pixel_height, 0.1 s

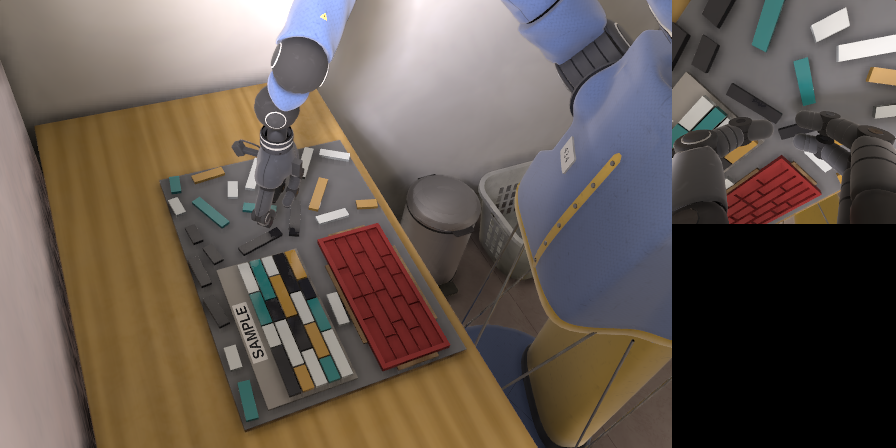R -31 965 840, 1 100 -1, 36 0 93, 24, tips 0 -24 159, 15 23 160, -15 23 160. Base. Camera 1033, 7 76 64, 100 -9 0

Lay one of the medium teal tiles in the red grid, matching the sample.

R269205054501482501501t500500500i500500500m500500500 B500500500
